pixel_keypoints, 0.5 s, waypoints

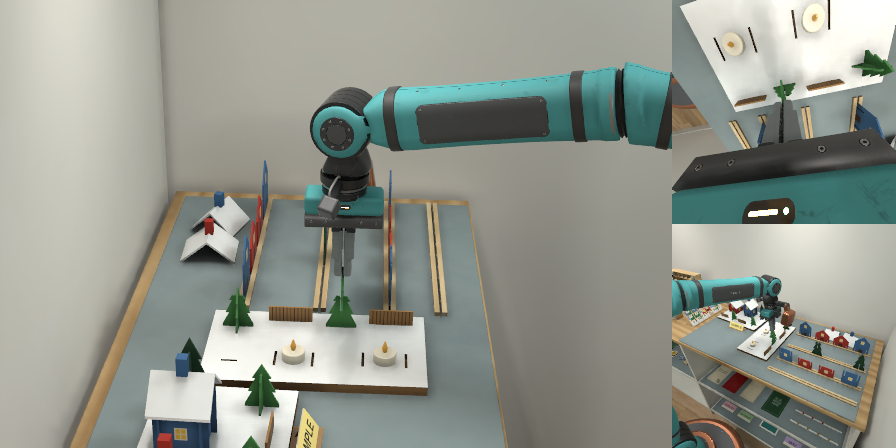R 10 62 1634, -2 90 44, -100 -3 3, 2. Base. Camera 893, 2 -90 -44

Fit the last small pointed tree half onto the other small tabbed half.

R506463504511574504499573504 B500500500
